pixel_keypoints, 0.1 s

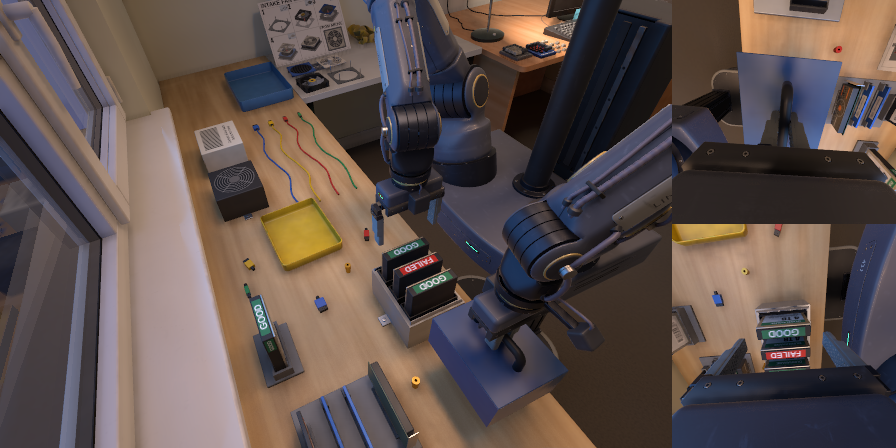R 139 7 733, 9 70 71, 91 -34 22, 110. L 252 175 572, 9 70 71, -91 34 -22, 13. Base. Camera 751, -9 -70 -71

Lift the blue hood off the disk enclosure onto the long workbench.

R583452472549541474607506476 L672634571650695563660688558 B500500500
